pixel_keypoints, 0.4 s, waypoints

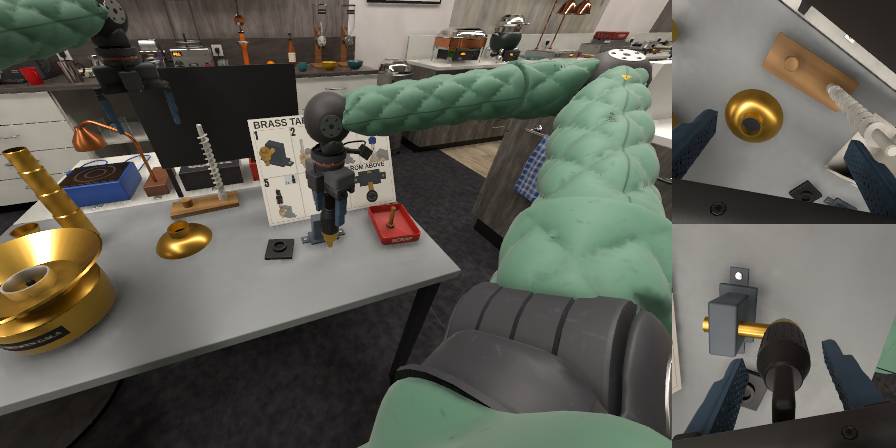R -15 -26 578, 0 78 63, 63 49 -60, 64. L -456 -246 609, 0 78 63, 77 -40 50, 110. Camera 474, 0 -78 -63

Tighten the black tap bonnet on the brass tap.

R492348385481426405505449396 L288262499
